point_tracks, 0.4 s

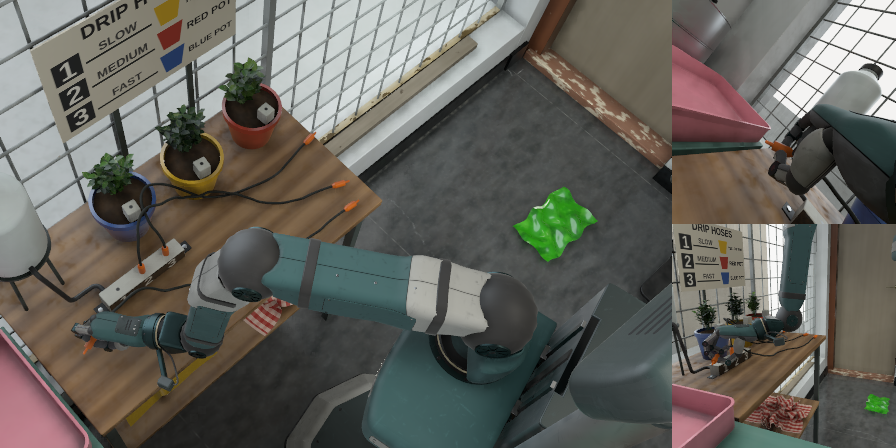R -460 215 1418, -68 29 68, -72 -47 -51, 0, tips 20 35 106, 19 56 108, 5 36 70. Camera 1487, 12 -46 -88
0: (119.5, 326.0, 1.337)
1: (92.9, 340.8, 1.423)
2: (83.4, 336.6, 1.413)
3: (0.020, 0.035, 0.106)
4: (0.019, 0.056, 0.108)
5: (0.005, 0.036, 0.070)

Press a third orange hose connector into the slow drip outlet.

0: (115.6, 321.7, 1.328)
1: (91.4, 323.6, 1.423)
2: (81.4, 321.5, 1.411)
3: (0.021, 0.057, 0.092)
4: (0.024, 0.034, 0.091)
5: (0.005, 0.036, 0.071)
